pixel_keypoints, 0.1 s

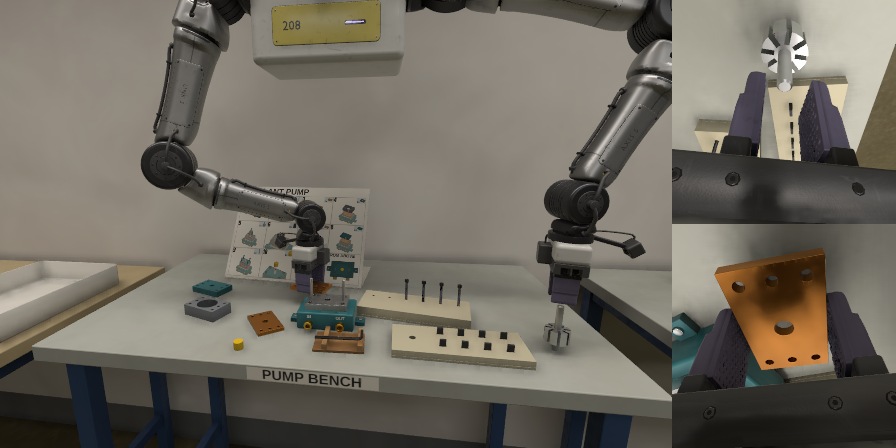R -64 150 897, 1 98 20, 42 -19 89, 58. L 421 129 655, 0 98 21, -41 19 -89, 28. Base. Camera 1240, -1 -98 -21

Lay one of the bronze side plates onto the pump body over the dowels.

R477499456473577460483564455 L732508499 B500500500
